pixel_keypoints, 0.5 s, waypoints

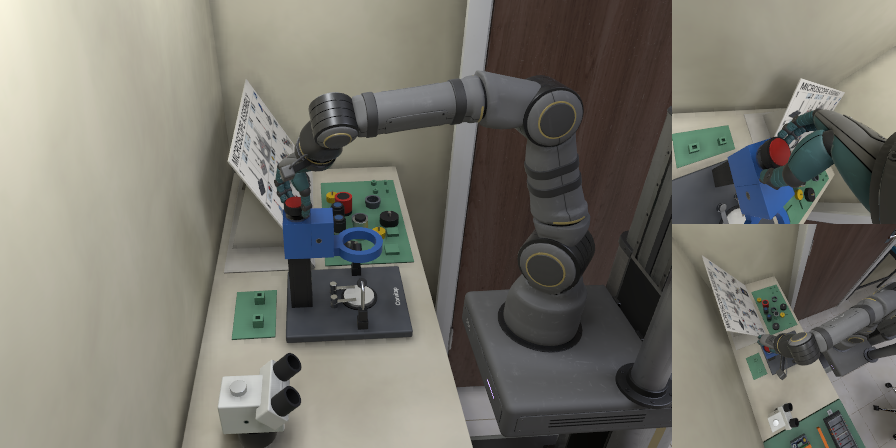R -69 -35 999, 3 82 56, -56 -45 69, 48, tips 13 9 104, 20 69 105, 6 69 105. Base. Camera 1597, -2 -82 -57

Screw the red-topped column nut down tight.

R454372499480463529438472471t500500500i500501500m500500500
